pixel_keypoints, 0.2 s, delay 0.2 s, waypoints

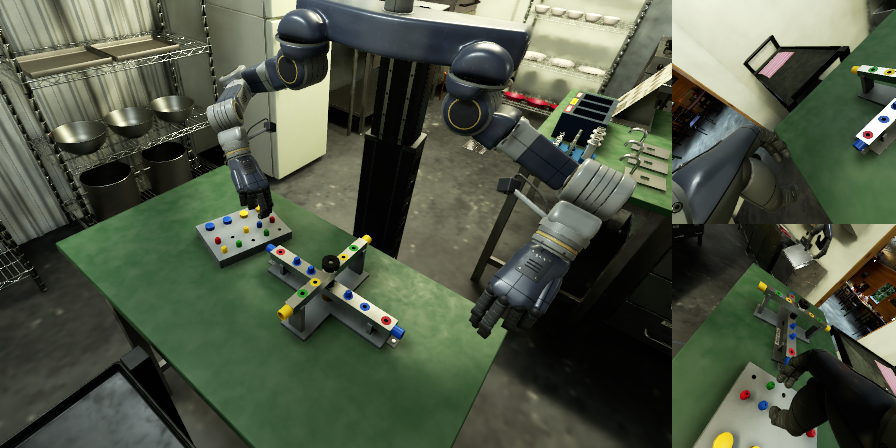R -197 -41 938, -6 77 64, 57 55 -61, 34, tips 15 22 124, 24 71 126, 6 71 125, -10 40 66, -22 39 59. L 246 147 579, -7 76 64, 75 -38 54, 37, tips 15 -21 125, 23 -72 125, 6 -73 125, -10 -40 66, -21 -39 60. Base. Camera 1527, 6 -77 -64

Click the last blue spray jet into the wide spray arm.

R418420517416470517428488514t500500500i500500500m500500500r500500500l500500500 L682558501663623502642652498t500501500i500500500m500500501r500500500l500500500 B500500500
